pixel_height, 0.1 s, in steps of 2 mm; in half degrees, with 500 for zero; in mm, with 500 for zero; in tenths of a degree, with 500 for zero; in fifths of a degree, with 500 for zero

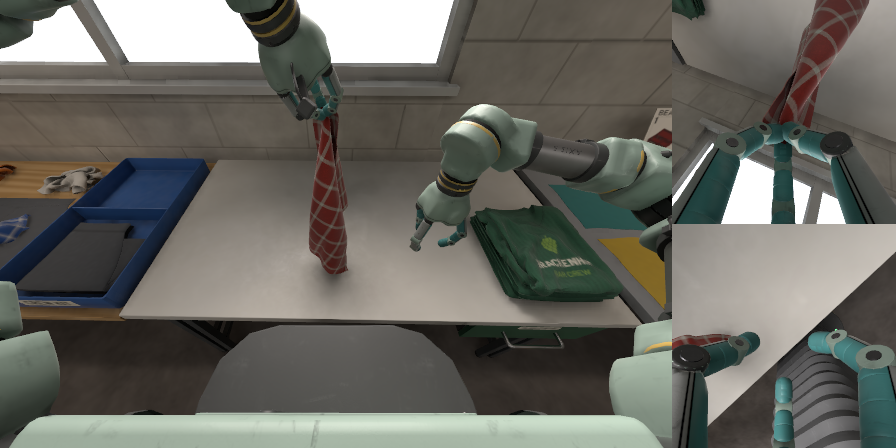R 206 406 312, 0 100 0, 19 0 -98, 52, tips 0 -34 147, 30 17 146, -29 17 147. L -24 166 411, 28 82 49, -68 53 -50, 0, tips 0 5 147, 4 -5 145, -10 -7 148. Base. Head 0 49. Camera 1466, 0 75 66, 100 0 0

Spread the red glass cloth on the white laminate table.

Ri500500500m500500500 L321109650500500500550t500467474i466522462m541525459 B500500500
